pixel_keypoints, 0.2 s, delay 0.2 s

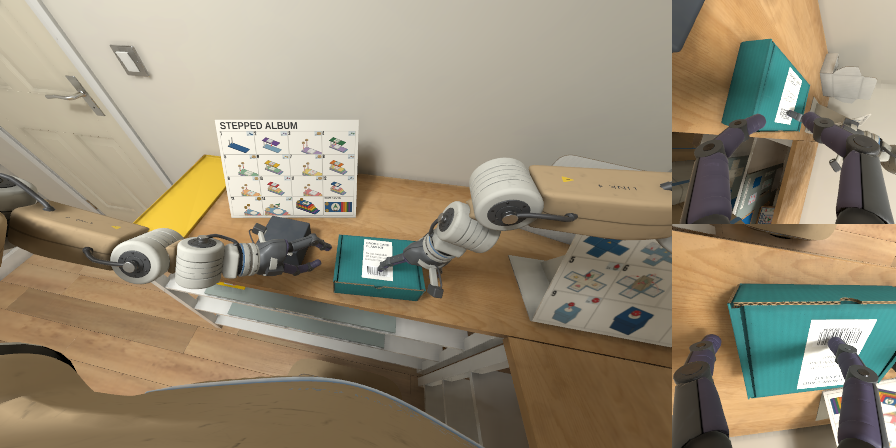R 169 116 552, -14 47 87, -98 -18 -7, 114, tips 0 -74 146, 0 56 152. L -36 71 510, 79 4 62, 45 -72 -53, 37, tips 0 27 146, 0 -27 146. Base. Head 12 50. Camera 573, 0 -64 -77

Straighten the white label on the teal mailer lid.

R623527411622565427561551431t500499500i500516496 L433549498490532495478559502t500500500i500500500 B500500500
